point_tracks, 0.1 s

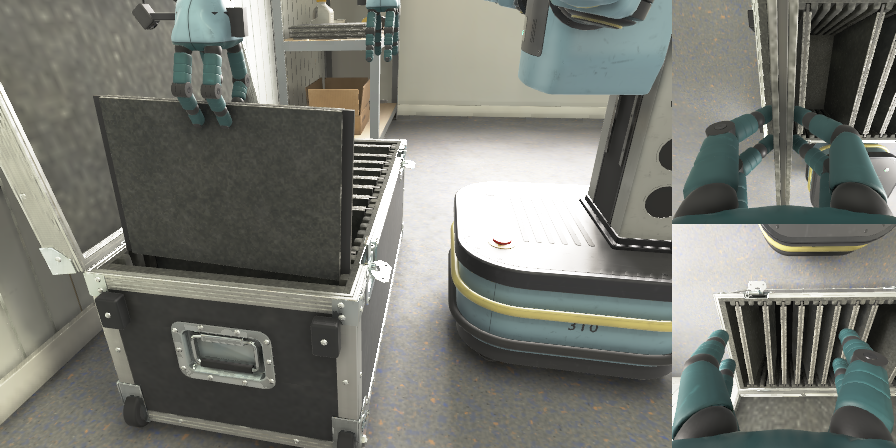R 100 -369 968, 3 90 43, -22 43 -88, 112, tips 19 -66 131, 19 66 131, -19 66 131, -19 -66 131. L -151 -140 575, 0 90 44, 23 -43 87, 11, tips 19 13 129, 19 -15 130, -19 -15 130, -19 13 130. Camera 642, -3 -90 -43
0: (382.4, -12.2, 0.916)
1: (385.3, 48.2, 1.026)
2: (377.5, 53.9, 0.910)
3: (0.019, -0.066, 0.131)
4: (0.019, 0.066, 0.131)
5: (-0.019, 0.066, 0.131)
6: (-0.019, -0.066, 0.131)
10: (204.1, 8.5, 0.522)
11: (221.4, 110.3, 0.588)
12: (210.1, 115.6, 0.561)
13: (0.019, 0.013, 0.129)
14: (0.019, -0.015, 0.130)
15: (-0.019, -0.015, 0.130)
16: (-0.019, 0.013, 0.130)

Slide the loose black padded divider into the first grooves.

0: (382.5, -12.2, 0.917)
1: (385.3, 48.2, 1.026)
2: (377.6, 53.9, 0.911)
10: (203.0, 18.8, 0.528)
11: (219.2, 119.5, 0.589)
12: (212.0, 123.1, 0.572)
13: (0.019, -0.012, 0.115)
14: (0.019, 0.025, 0.101)
15: (-0.019, 0.025, 0.102)
16: (-0.019, -0.025, 0.102)
